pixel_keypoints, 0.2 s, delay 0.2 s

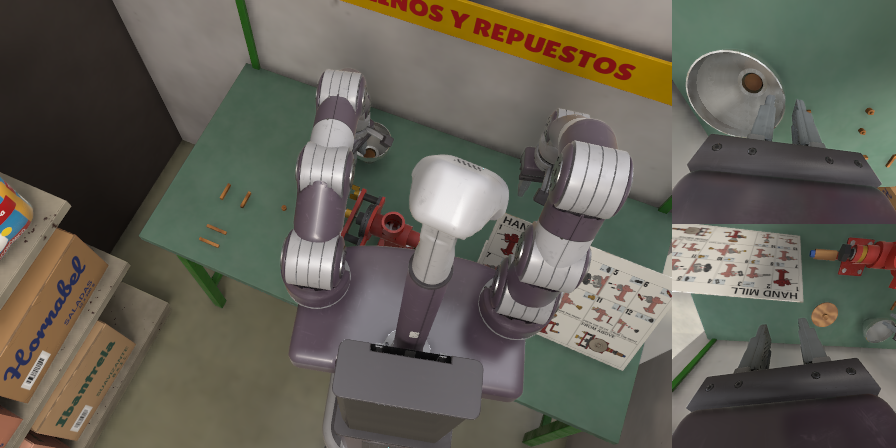R 405 -70 1255, 4 40 91, -98 -14 10, 40. L 54 -186 1637, 4 41 91, -64 71 -29, 26. Base. Camera 1515, -4 -41 -91

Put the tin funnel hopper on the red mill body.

R712404500 L519358500517398502522391498 B500500500
